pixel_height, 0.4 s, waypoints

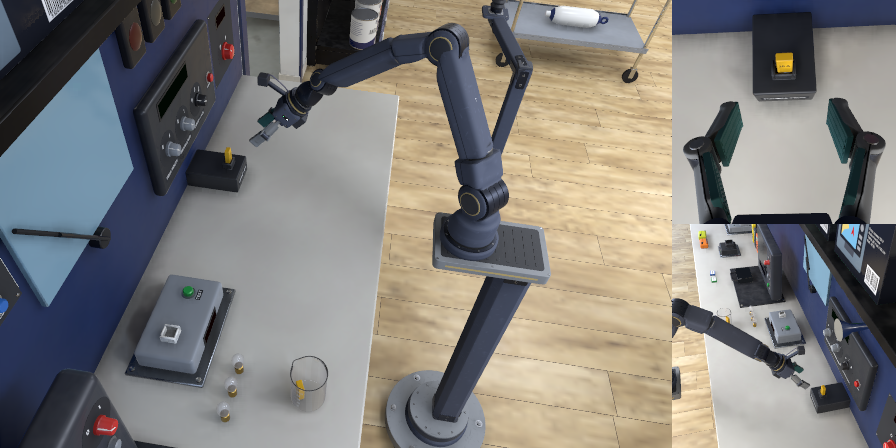R -143 831 1078, -68 72 10, 15 0 99, 70. Camera 1008, 4 73 68, 100 -6 0

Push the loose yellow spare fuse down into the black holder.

done
